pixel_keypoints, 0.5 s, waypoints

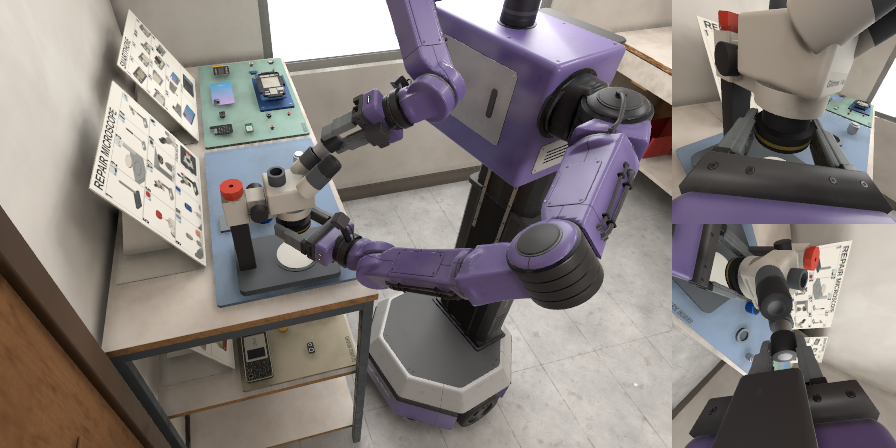R -2 -162 846, -80 26 54, -60 -45 -66, 34. L -88 -8 923, -80 -41 43, 60 -56 58, 71. Base. Camera 1607, 0 -72 -70

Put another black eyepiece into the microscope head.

R540335492499387499482369506 L503530500470477497444509503
